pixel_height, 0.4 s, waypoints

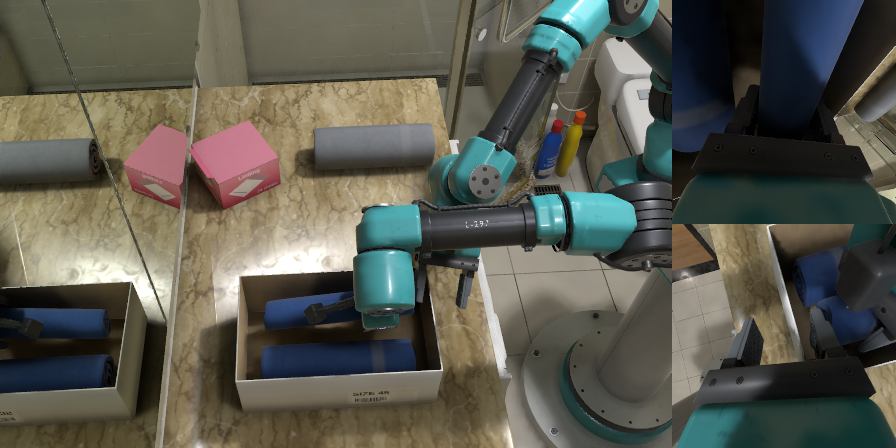R 159 974 617, -15 65 -75, -99 -12 9, 59. L 54 1002 619, -3 92 39, -9 -39 91, 55. Camera 1093, -1 79 62, 100 1 0

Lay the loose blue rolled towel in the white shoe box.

R436300107499499502502 L374306079500499496533
